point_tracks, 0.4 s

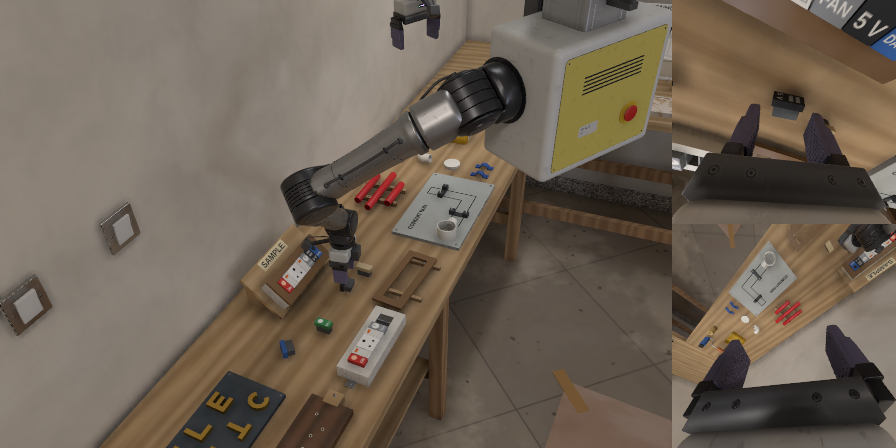R 199 -467 1536, 9 79 60, -86 36 -35, 94. L 23 133 1717, 5 81 59, 28 -58 77, 56. Base. Camera 1208, -9 -79 -60
0: (414.0, -12.4, 1.464)
1: (433.0, 30.8, 1.556)
2: (395.7, 42.6, 1.517)
10: (341.2, 236.6, 1.646)
11: (346.7, 262.1, 1.746)
12: (339.4, 279.3, 1.688)
base: (0.000, 0.000, 0.000)

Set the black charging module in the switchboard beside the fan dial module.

10: (339.4, 237.7, 1.650)
11: (346.8, 262.4, 1.750)
12: (338.6, 280.0, 1.694)
